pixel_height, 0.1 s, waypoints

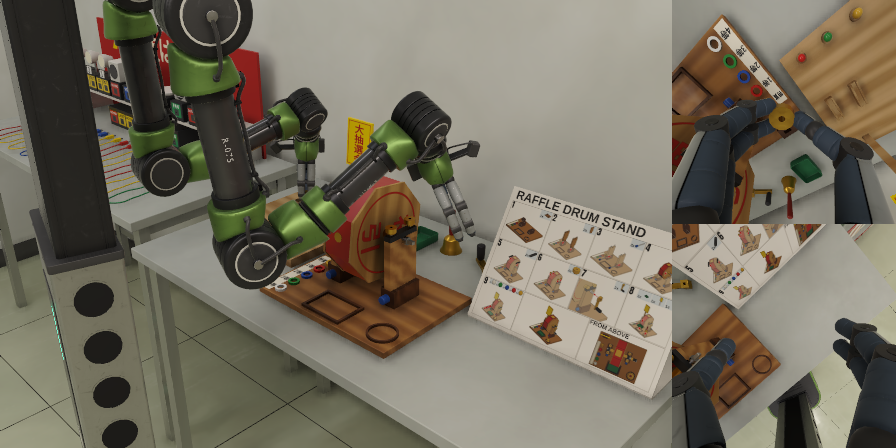R 198 583 1251, 36 93 4, 12 -1 -99, 101, tips 0 -60 145, 12 58 147, -12 58 147. L -93 704 1684, -5 100 -1, -1 1 100, 15, tips 0 16 145, 12 -17 146, -12 -15 146. Base. Camera 905, -1 43 90, 100 3 0

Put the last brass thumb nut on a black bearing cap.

R454216322500500500501t500500500i500500500m500500500 L317188225499525497486t500489496i500511496m500509497 B500500500
